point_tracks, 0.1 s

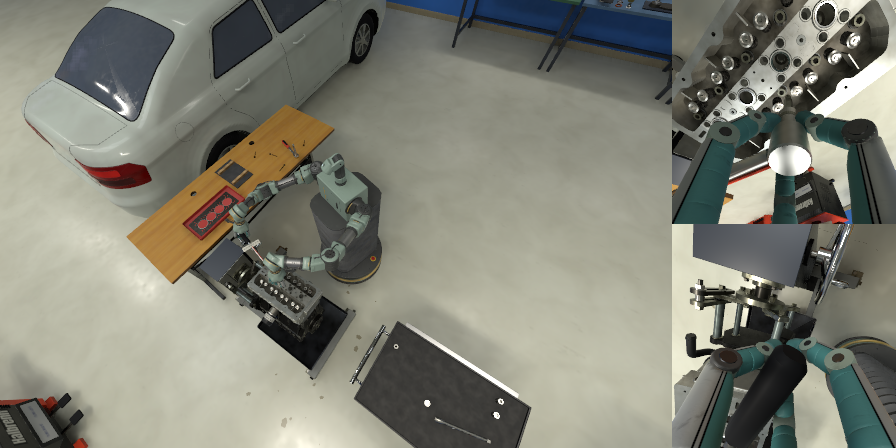R -579 79 1747, -14 60 79, 75 -46 48, 5, tips 0 -10 147, 9 5 147, -9 5 147. L -313 326 1556, -2 61 79, 65 61 -46, 15, tips 0 21 146, 12 -5 145, -12 -6 145. Base. Camera 2515, -9 -49 -87
0: (239.6, 224.1, 1.653)
1: (240.4, 236.5, 1.741)
2: (244.0, 234.7, 1.753)
3: (0.000, -0.010, 0.147)
4: (0.009, 0.005, 0.147)
5: (-0.009, 0.005, 0.147)
10: (275.4, 271.3, 1.461)
11: (280.4, 283.9, 1.548)
12: (276.8, 279.4, 1.564)
13: (0.000, 0.021, 0.146)
14: (0.012, -0.005, 0.145)
15: (-0.012, -0.006, 0.145)
base: (0.000, 0.000, 0.000)

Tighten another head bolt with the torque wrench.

0: (239.5, 223.8, 1.652)
1: (240.6, 236.1, 1.741)
2: (243.6, 234.5, 1.751)
3: (-0.001, -0.006, 0.145)
4: (0.009, 0.005, 0.146)
5: (-0.008, 0.000, 0.145)
10: (275.3, 271.0, 1.460)
11: (280.9, 284.3, 1.544)
12: (276.3, 278.5, 1.565)
13: (0.001, -0.014, 0.123)
14: (-0.020, 0.019, 0.113)
15: (0.013, 0.017, 0.122)
base: (-0.002, 0.006, 0.000)
